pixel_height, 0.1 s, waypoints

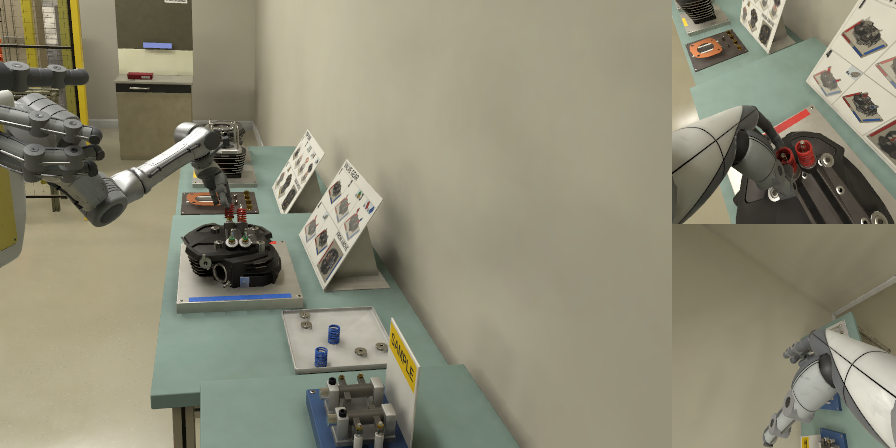R -237 117 612, 91 5 41, 36 40 -84, 104, tips 9 -10 133, 25 112 135, 7 113 135, -11 113 131. L -276 615 1754, 40 82 -42, -4 -44 -90, 12, tips 16 -31 122, 18 -70 123, 7 -48 69, -11 -46 61. Base. Camera 790, 2 35 94, 100 -5 0

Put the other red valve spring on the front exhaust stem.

R079103673500500500500 L229210169500500500488t500494498i500504499m500500500r500501500 B500500500
